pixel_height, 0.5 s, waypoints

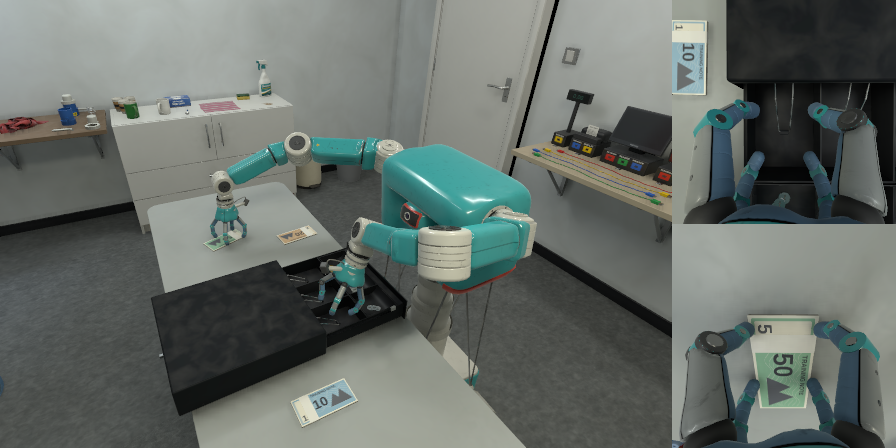R -385 809 1229, -1 100 -1, 4 -1 -100, 85, tips 0 -49 123, 49 0 123, 0 49 124, -52 0 124. L 13 726 777, -36 91 -21, -91 -29 31, 72, tips 0 43 123, 43 0 123, 0 -43 123, -43 0 123. Base. Camera 824, 1 52 85, 100 -2 0

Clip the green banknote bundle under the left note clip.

R229234016500500500485t500513499i476500497m500476496r524500497 L335305091501499500485t500492500i490500500m500508500r508500500 B500500500
